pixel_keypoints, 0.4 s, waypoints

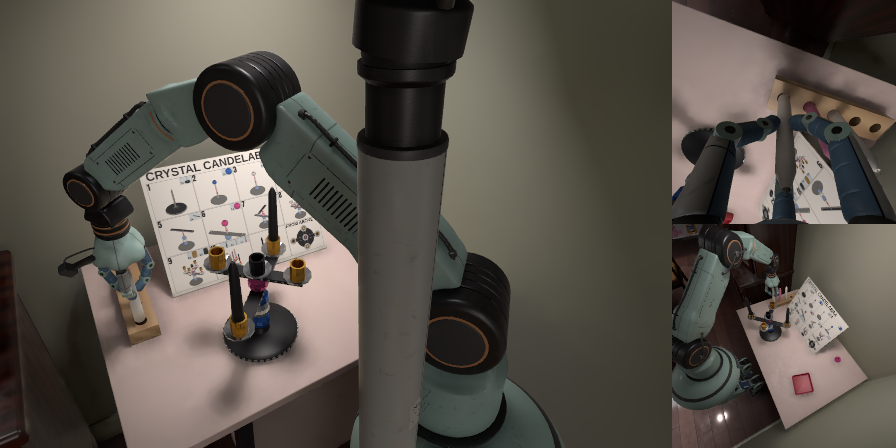R -407 130 855, -7 79 61, -36 -59 73, 11, tips 0 -13 145, 12 8 145, -11 7 145. Base. Camera 769, 7 -80 -59

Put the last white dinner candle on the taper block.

R285544520299621514299599523t500526483i469482474m532482473 B500500500
